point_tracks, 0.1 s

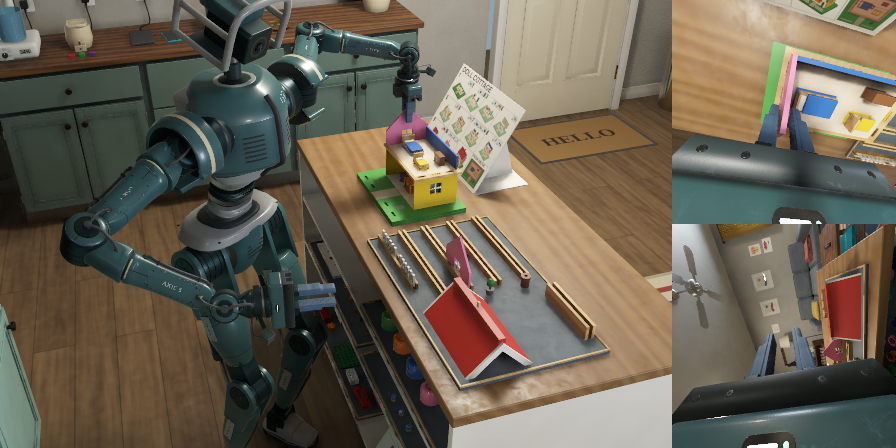R -13 143 1520, 99 -9 12, 1 84 54, 24. L 224 -335 2374, 3 84 54, 30 51 -80, 16. Base. Camera 1213, -2 -84 -54
0: (268.6, 300.4, 1.506)
1: (328.1, 285.4, 1.508)
2: (328.5, 302.6, 1.532)
10: (407.3, 80.1, 2.309)
11: (408.5, 118.5, 2.360)
12: (404.2, 113.9, 2.389)
base: (0.000, 0.000, 0.000)

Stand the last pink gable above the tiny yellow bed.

10: (407.3, 80.1, 2.309)
11: (408.5, 118.4, 2.360)
12: (404.2, 113.9, 2.389)
